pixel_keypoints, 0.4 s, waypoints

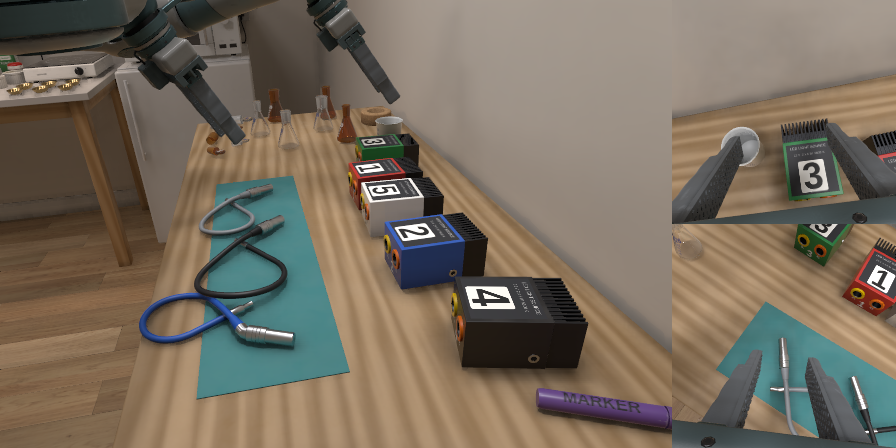R -179 -155 786, 45 61 65, 57 35 -74, 48. L 95 -258 908, 60 68 43, 13 45 -88, 92. Camera 353, -5 -88 -47

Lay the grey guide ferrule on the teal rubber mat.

done
